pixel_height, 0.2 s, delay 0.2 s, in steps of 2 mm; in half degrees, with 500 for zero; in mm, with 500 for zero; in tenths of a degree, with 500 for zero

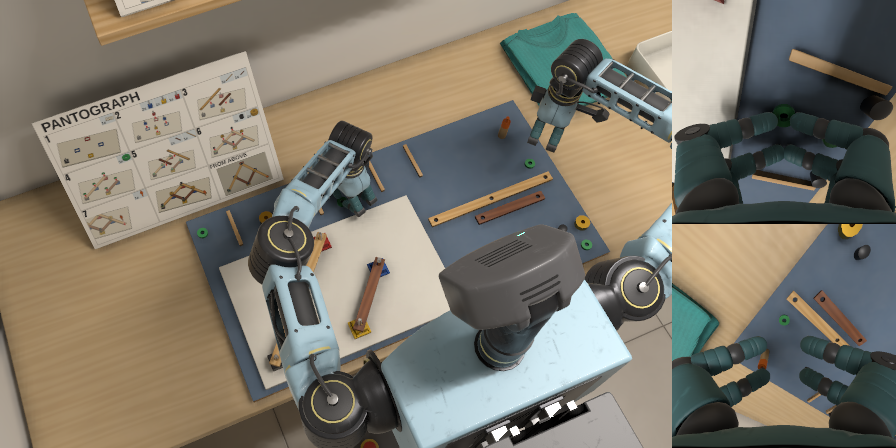R 410 1285 827, 0 100 0, -42 0 -91, 28, tips 19 -22 109, 19 22 109, -19 23 109, -19 -22 109. L 13 1414 750, 0 100 0, -65 0 76, 10, tips 18 13 108, 19 -13 108, -19 -6 108, -19 7 108. Base. Camera 2242, -1 90 44, 100 1 0

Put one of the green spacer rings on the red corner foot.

R545132479500500500501t500501500i500500499m500500500r500500500 L342200431500499500490t500496499i500506497m500505497r500495497 B500500500
